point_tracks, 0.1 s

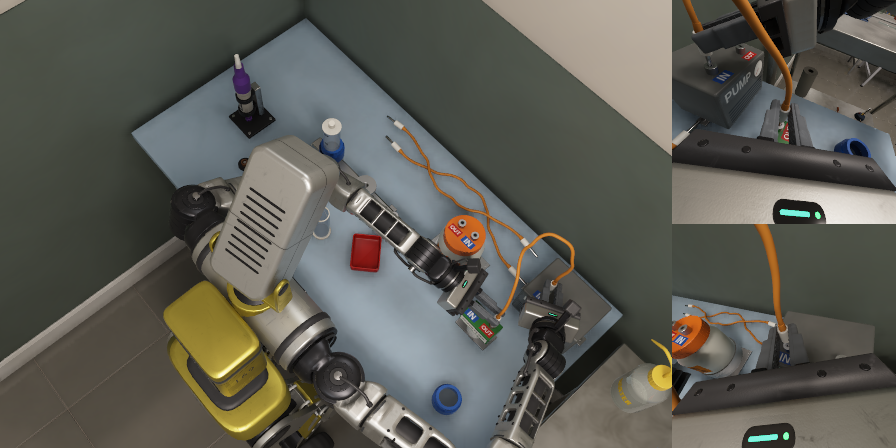R 462 136 1480, 31 -59 74, 94 31 -14, 13. L 342 198 1489, 76 64 13, -57 75 -35, 13. Base. Camera 2343, 0 -42 -91
0: (547.1, 326.6, 1.391)
1: (543.8, 284.5, 1.482)
2: (559.3, 289.5, 1.478)
10: (453.5, 280.4, 1.473)
11: (490.9, 321.7, 1.483)
12: (498.5, 309.4, 1.495)
base: (0.000, 0.000, 0.000)

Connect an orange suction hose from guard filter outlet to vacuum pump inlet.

0: (545.5, 327.9, 1.403)
1: (544.9, 287.8, 1.495)
2: (554.1, 290.8, 1.493)
10: (453.1, 283.0, 1.486)
11: (491.1, 321.6, 1.500)
12: (495.6, 314.2, 1.507)
